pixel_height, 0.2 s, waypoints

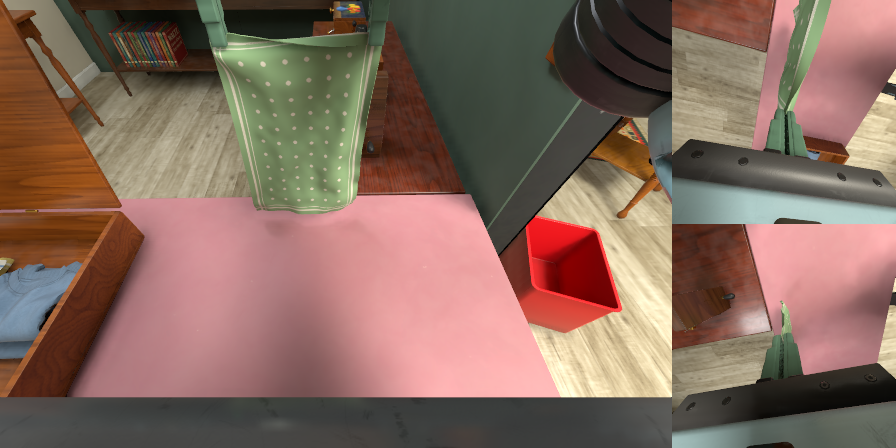R 55 135 434, -1 100 -1, 5 0 -100, 2. L -159 135 430, 1 100 0, 3 0 -100, 2. Base. Head 0 52. Camera 535, 0 79 62, 100 0 0

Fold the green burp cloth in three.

R375052378500500500498 L222054378500500500498 B500500500
